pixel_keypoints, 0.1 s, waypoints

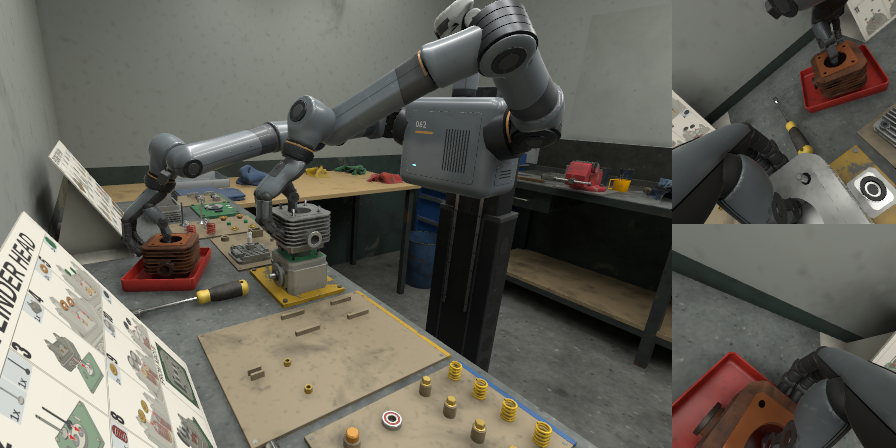R -426 50 858, 21 92 32, -96 25 -8, 44, tips 17 17 123, 26 77 124, 6 77 124, -15 77 121. L -112 -1 771, 17 89 42, 82 -36 44, 23, tips 17 -26 123, 25 -66 125, 6 -66 124, -14 -65 121. Base. Camera 379, 4 -95 -29

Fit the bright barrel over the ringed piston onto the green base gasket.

R298457502330526501305535502t500500500i500500500m500500500r500501500 L432417503452495499439502507t506457479i498528489m500515493r500507498 B500500499
